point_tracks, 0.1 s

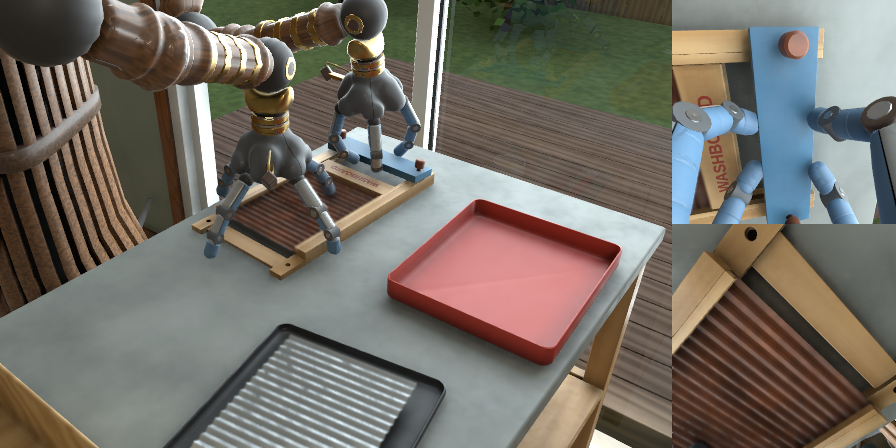R -106 0 1162, -1 84 54, -74 -37 56, 195, tips 0 -137 159, 138 0 162, 0 138 162, -137 0 162. L 78 -140 1321, 11 76 64, -4 -64 76, 64, tips 0 44 178, 42 -3 177, 3 -40 177, -45 5 177. Base. Camera 638, 0 -84 -54
0: (271.1, 160.6, 1.098)
1: (319.4, 246.7, 1.102)
2: (232.9, 201.1, 1.223)
3: (0.000, -0.137, 0.159)
4: (0.138, 0.000, 0.162)
5: (0.000, 0.138, 0.162)
6: (-0.137, 0.000, 0.162)
10: (370.0, 98.2, 1.244)
11: (373.0, 140.1, 1.353)
12: (376.6, 164.2, 1.289)
13: (0.000, 0.044, 0.178)
14: (0.042, -0.003, 0.177)
15: (0.003, -0.040, 0.177)
16: (-0.045, 0.005, 0.177)
base: (0.000, 0.000, 0.000)

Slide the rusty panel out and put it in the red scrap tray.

0: (271.6, 163.6, 1.100)
1: (318.4, 250.5, 1.102)
2: (232.0, 204.1, 1.223)
3: (0.000, -0.136, 0.159)
5: (0.000, 0.138, 0.161)
6: (-0.130, 0.000, 0.166)
10: (370.2, 100.9, 1.249)
11: (372.9, 145.0, 1.352)
12: (375.9, 164.5, 1.298)
13: (0.000, 0.036, 0.175)
14: (0.032, 0.005, 0.174)
15: (-0.004, -0.031, 0.174)
16: (-0.034, -0.001, 0.174)
base: (0.000, 0.000, 0.001)
